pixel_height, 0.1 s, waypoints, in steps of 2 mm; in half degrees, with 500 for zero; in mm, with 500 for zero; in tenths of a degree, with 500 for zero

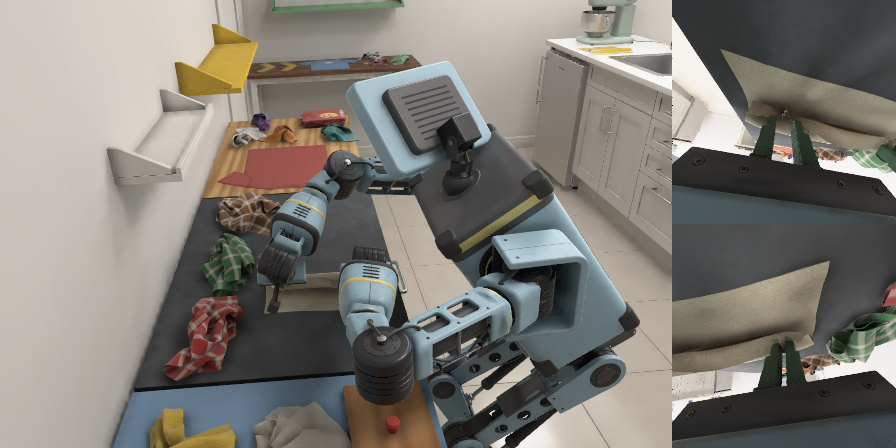R -160 759 1150, -5 69 72, -100 0 -6, 7. L 32 759 1132, -6 70 71, -100 0 -7, 22. Base. Camera 1600, -2 46 89, 100 4 0

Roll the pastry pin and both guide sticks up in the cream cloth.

R284280421500500500501 L360281422499500500500 B500500500
